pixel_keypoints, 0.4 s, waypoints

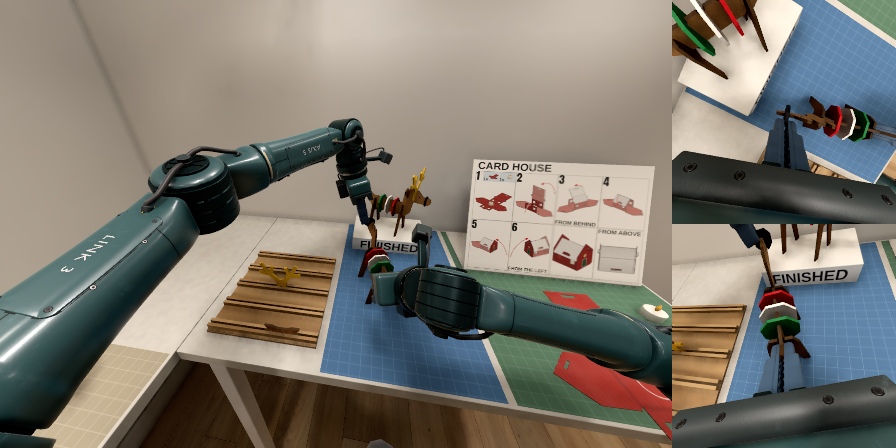R 107 117 463, -9 16 98, 99 -6 10, 3. L 72 -15 575, 25 81 52, 11 51 -85, 3. Base. Camera 430, 0 -86 -52

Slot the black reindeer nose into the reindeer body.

R576595499547584500555582499 L517435514527500519526496507
